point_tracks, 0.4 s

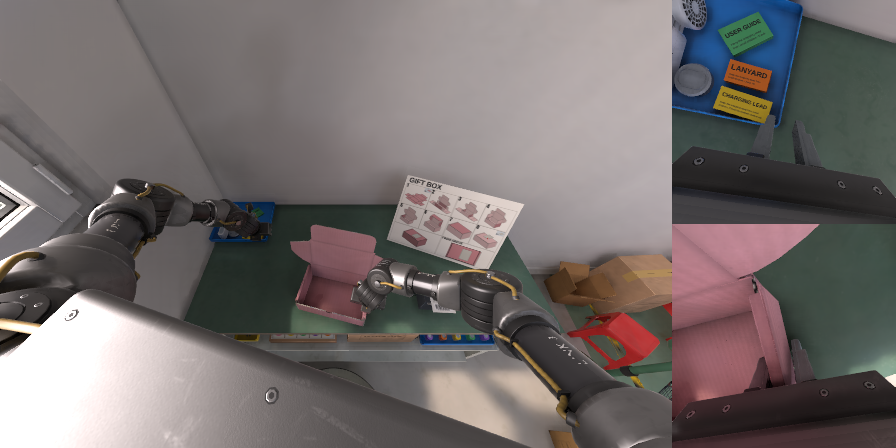R 111 289 830, 4 44 90, 97 21 -15, 22. L -311 37 969, 0 18 98, 100 0 0, 26. Base. Camera 1626, 0 -63 -78
0: (367.8, 296.2, 0.722)
1: (359.4, 299.5, 0.833)
2: (370.5, 302.4, 0.827)
10: (253.1, 227.2, 0.851)
11: (268.4, 231.6, 0.969)
12: (257.8, 231.6, 0.969)
base: (0.000, 0.000, 0.000)

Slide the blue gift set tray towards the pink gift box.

0: (366.8, 298.0, 0.734)
1: (359.3, 300.3, 0.846)
2: (370.2, 303.1, 0.839)
10: (256.0, 228.4, 0.887)
11: (269.5, 232.6, 1.005)
12: (261.1, 232.6, 1.005)
